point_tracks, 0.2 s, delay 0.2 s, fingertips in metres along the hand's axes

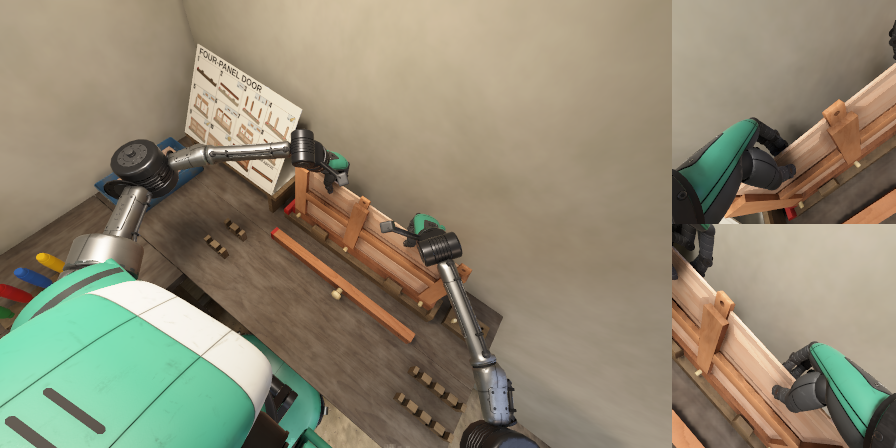R 189 43 775, -13 44 89, 35 -81 46, 7, tips 19 38 124, 21 63 125, 2 58 123, -10 40 66, -21 39 60. L -7 -103 828, -10 54 83, -67 58 -46, 9, tips 16 -35 125, 21 -60 125, 4 -58 124, -10 -40 61, -21 -40 55. Base. Camera 964, 12 -49 -87
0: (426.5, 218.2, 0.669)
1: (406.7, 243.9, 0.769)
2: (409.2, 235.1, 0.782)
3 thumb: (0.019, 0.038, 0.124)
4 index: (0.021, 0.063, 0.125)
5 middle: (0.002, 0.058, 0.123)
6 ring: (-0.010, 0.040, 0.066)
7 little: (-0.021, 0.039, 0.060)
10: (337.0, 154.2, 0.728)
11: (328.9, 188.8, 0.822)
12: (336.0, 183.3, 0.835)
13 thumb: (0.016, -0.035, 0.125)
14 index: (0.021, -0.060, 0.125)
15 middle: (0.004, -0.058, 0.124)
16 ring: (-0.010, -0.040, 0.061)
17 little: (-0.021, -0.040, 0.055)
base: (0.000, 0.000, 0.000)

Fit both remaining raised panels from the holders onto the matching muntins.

0: (423.9, 221.3, 0.679)
1: (405.0, 244.9, 0.781)
2: (406.9, 238.5, 0.791)
3 thumb: (0.020, 0.064, 0.113)
4 index: (0.020, 0.051, 0.121)
5 middle: (0.004, 0.048, 0.118)
7 little: (-0.021, 0.039, 0.059)
10: (336.2, 158.3, 0.739)
11: (329.5, 191.0, 0.835)
12: (334.3, 187.2, 0.844)
13 thumb: (0.017, -0.050, 0.120)
14 index: (0.021, -0.052, 0.122)
15 middle: (0.005, -0.052, 0.121)
17 little: (-0.020, -0.041, 0.055)
